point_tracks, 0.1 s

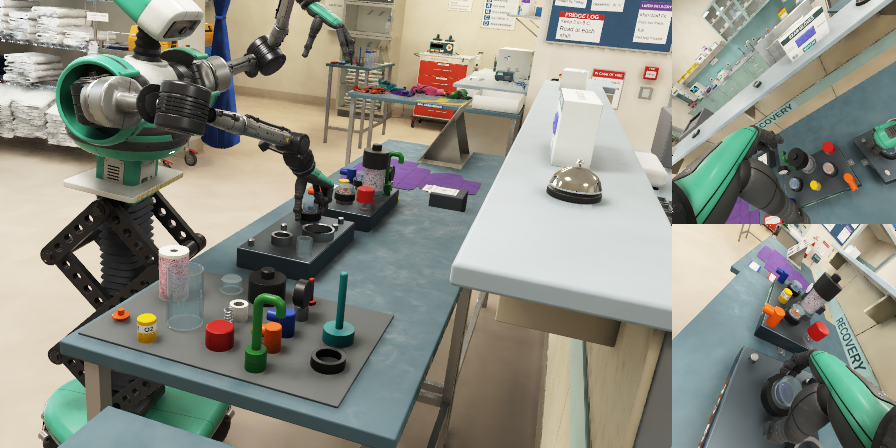R -69 -30 1608, -9 94 32, 59 -21 78, 69, tips 15 5 125, 24 89 125, 6 89 125, -10 41 66, -21 39 60. L -25 -454 1701, -8 94 33, -97 -15 18, 96, tips 15 12 123, 21 -106 124, 4 -106 125, -13 -107 122, -28 -104 102. Base. Camera 575, 8 -94 -33
0: (311.6, 165.4, 1.570)
1: (296.9, 214.8, 1.573)
2: (318.7, 208.0, 1.643)
3: (0.015, 0.005, 0.125)
4: (0.024, 0.089, 0.125)
5: (0.006, 0.089, 0.125)
6: (-0.010, 0.041, 0.066)
7: (-0.021, 0.039, 0.060)
10: (329.1, 7.4, 1.661)
11: (304.8, 52.2, 1.711)
12: (346.7, 56.4, 1.691)
13: (0.015, 0.012, 0.123)
14: (0.021, -0.106, 0.124)
15: (0.004, -0.106, 0.125)
16: (-0.013, -0.107, 0.122)
17: (-0.028, -0.104, 0.102)
base: (0.000, 0.000, 0.000)

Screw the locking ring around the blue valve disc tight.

0: (312.0, 165.2, 1.569)
1: (302.2, 215.8, 1.568)
2: (314.4, 206.4, 1.649)
5: (0.006, 0.090, 0.125)
10: (329.1, 7.4, 1.661)
11: (304.8, 52.2, 1.711)
12: (346.6, 56.5, 1.690)
